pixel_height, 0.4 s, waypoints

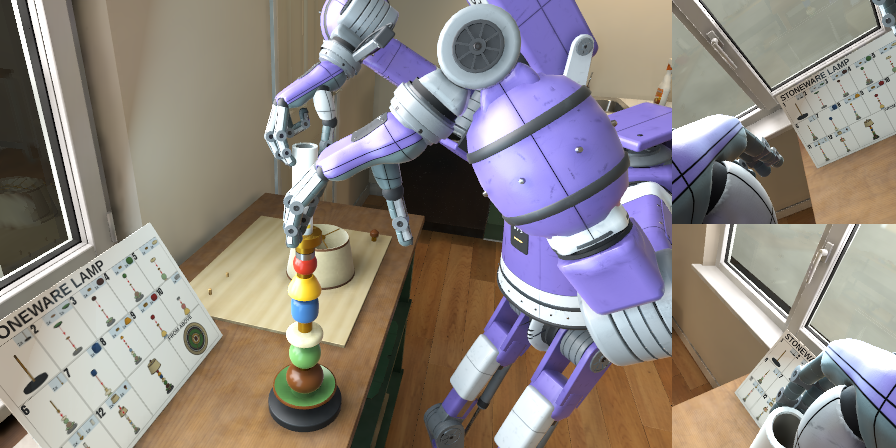R -40 225 692, 5 98 -21, -97 0 -24, 31, tips 15 22 124, 24 68 125, 6 70 125, -10 42 56. L 23 240 475, 0 100 0, 100 1 -9, 96, tips 15 12 123, 21 -106 124, 4 -106 125, -13 -107 122. Base. Camera 722, 1 44 90, 100 -3 0

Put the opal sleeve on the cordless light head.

R304191439498501499486t501511498i499495500m500495499r500500500 L351231482500500499500 B499500500
